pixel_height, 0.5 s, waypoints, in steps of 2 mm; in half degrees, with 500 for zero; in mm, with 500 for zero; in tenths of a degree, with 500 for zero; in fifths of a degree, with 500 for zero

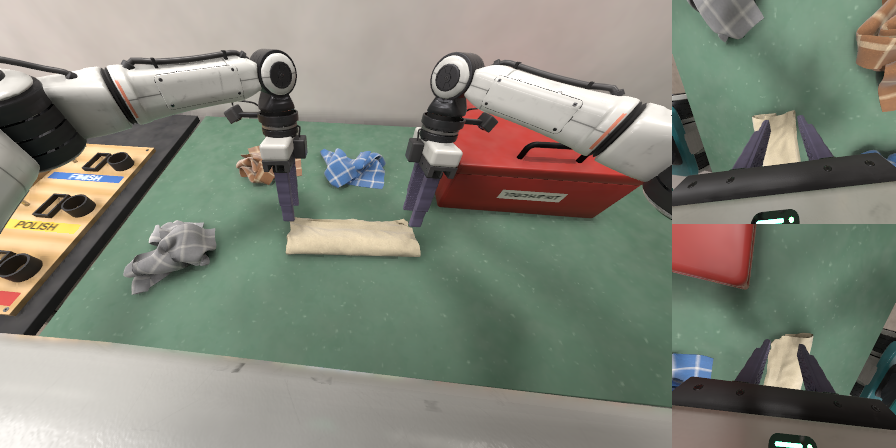R 170 411 325, -6 96 -28, -2 -28 -96, 51. L -102 413 341, 0 96 -28, 3 28 96, 51. Base. Head 6 54. Camera 1268, 0 81 58, 100 0 0

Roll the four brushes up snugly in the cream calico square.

R416222432525500494538 L288220431525500500536 B500500500
